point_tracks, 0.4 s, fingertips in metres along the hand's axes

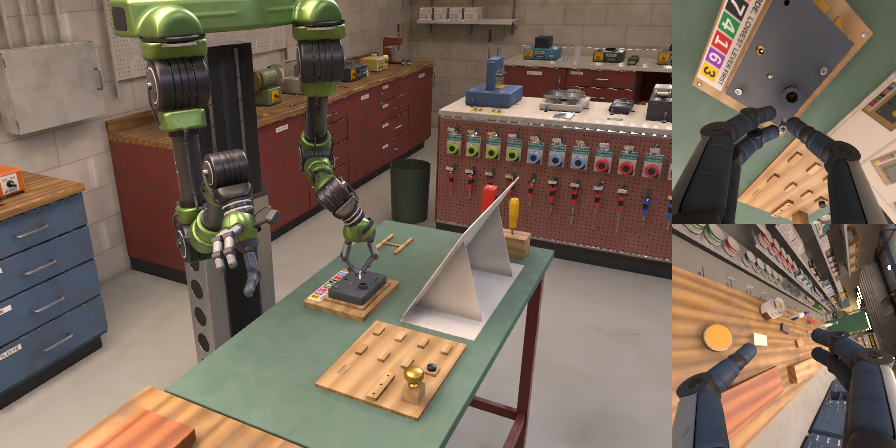R -176 93 1111, 6 70 -72, -40 -64 -66, 60, tips 0 -39 145, 12 38 146, -12 38 146. L 68 126 1750, 3 93 36, 100 -3 0, 9, tips 0 11 145, 12 -17 147, -12 -12 146. Base. Camera 1760, -3 -93 -38
0: (240.4, 228.0, 1.197)
1: (247.9, 287.7, 1.137)
2: (225.6, 261.5, 1.084)
3 thumb: (0.000, -0.039, 0.145)
4 index: (0.012, 0.038, 0.146)
5 middle: (-0.012, 0.038, 0.146)
10: (358.3, 228.1, 1.707)
11: (363.9, 267.3, 1.750)
12: (353.8, 267.6, 1.750)
13 thumb: (0.000, 0.011, 0.145)
14 index: (0.012, -0.017, 0.147)
15 middle: (-0.012, -0.012, 0.146)
base: (0.000, 0.000, 0.000)

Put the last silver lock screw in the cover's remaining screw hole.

0: (240.4, 227.9, 1.197)
1: (247.8, 287.6, 1.138)
2: (225.5, 261.2, 1.085)
3 thumb: (0.000, -0.040, 0.145)
5 middle: (-0.012, 0.039, 0.147)
10: (354.2, 216.1, 1.812)
11: (359.1, 252.7, 1.860)
12: (350.3, 253.7, 1.855)
15 middle: (-0.012, -0.011, 0.146)
